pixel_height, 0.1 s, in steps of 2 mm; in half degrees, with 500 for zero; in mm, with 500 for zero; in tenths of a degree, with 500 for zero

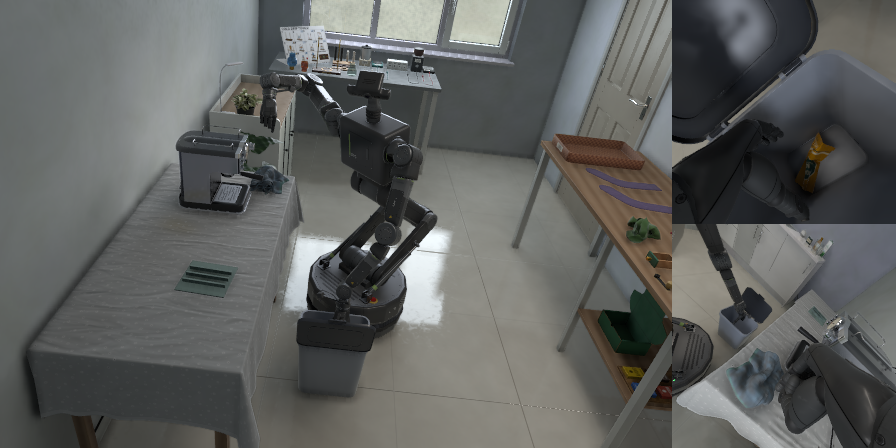R -207 904 2224, 1 100 1, 11 1 -99, 0, tips 21 44 80, 17 48 124, 6 44 74, -10 40 66, -22 39 60. L 157 1590 1634, 1 97 26, 5 -26 96, 96, tips 15 13 123, 21 -106 124, 4 -107 125, -13 -107 121, -28 -101 104. Base. Camera 1887, 5 53 85, 100 -10 0

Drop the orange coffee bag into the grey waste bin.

R271129491500500500500t500500500i500500500r500500500l500500501 L335332156t500500500i500500500m500500500r500500500l499497498
